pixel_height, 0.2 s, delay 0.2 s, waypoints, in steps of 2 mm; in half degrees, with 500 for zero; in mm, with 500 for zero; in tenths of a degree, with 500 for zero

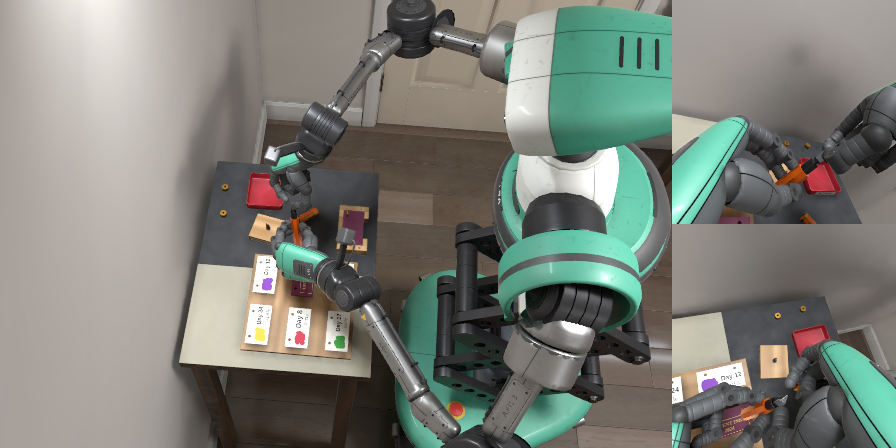R -40 1135 726, 12 89 -45, -64 41 64, 11, tips 17 28 106, 17 66 108, 6 43 74, -10 40 66, -22 39 59. L -38 1168 696, -5 46 88, 100 0 6, 10, tips 16 -31 126, 24 -58 126, 5 -56 126, -10 -43 57, -21 -39 54. Base. Camera 1988, 3 85 52, 100 -4 0

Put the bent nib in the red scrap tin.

R292207425500500500492t501505500i501492500m500500499r500500499l501500500 L293228410500500500490t501476492i497511496m500511493r500501500l500499500 B500500500
